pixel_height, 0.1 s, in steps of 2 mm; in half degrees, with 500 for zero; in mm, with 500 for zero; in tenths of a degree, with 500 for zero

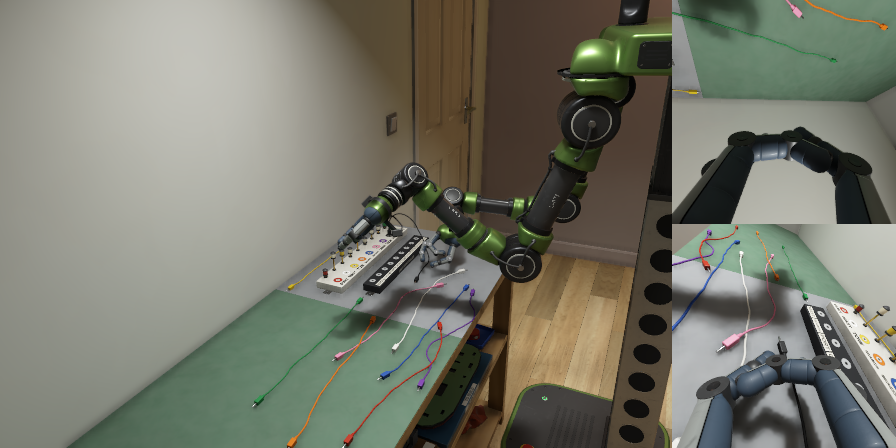R 247 767 1490, -69 47 -55, -72 -42 55, 0, tips 0 -18 145, 12 -21 97, -12 20 147. L -15 551 1185, -74 66 -10, -15 -31 -94, 0, tips 0 18 145, 12 21 97, -12 -20 147. Base. Camera 1624, -3 39 92, 100 7 0

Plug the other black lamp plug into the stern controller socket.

R428261426496501492501t500500500i500500500m500500500 L344243537500499500500t500500501i500500500m500500500 B500500500
